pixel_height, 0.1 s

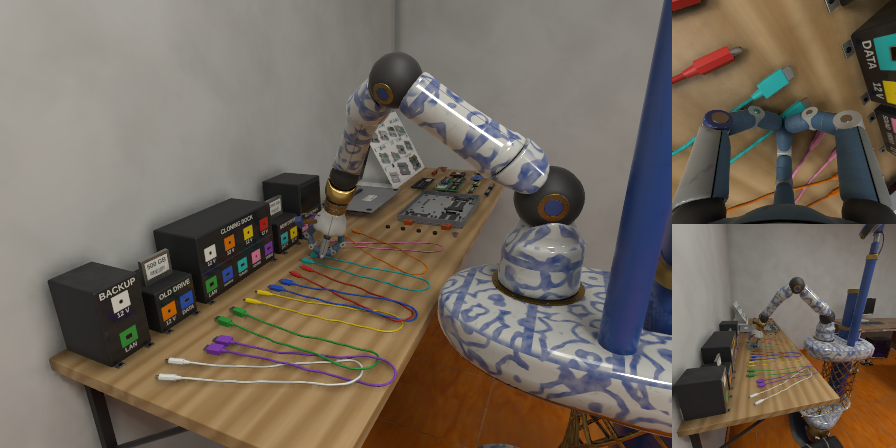R -62 490 1104, -29 94 19, 8 -17 98, 6, tips 0 -12 132, 8 5 130, -9 6 131. Base. Camera 494, -1 34 94, 100 4 0

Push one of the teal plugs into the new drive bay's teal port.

R319253012500500500498t500502500i501501502m502498499 B500500500
